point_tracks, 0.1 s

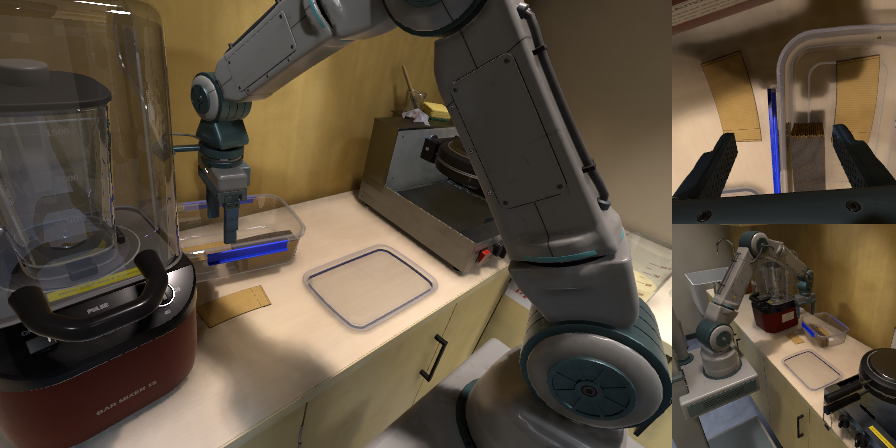R -207 -1 659, -16 84 51, -54 -51 67, 79. Camera 504, 16 -85 -51
0: (220.6, 160.5, 0.598)
1: (230.1, 237.1, 0.626)
2: (211.6, 209.2, 0.692)

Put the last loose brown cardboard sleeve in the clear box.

0: (225.8, 178.1, 0.560)
1: (237.5, 259.0, 0.588)
2: (215.2, 226.9, 0.655)
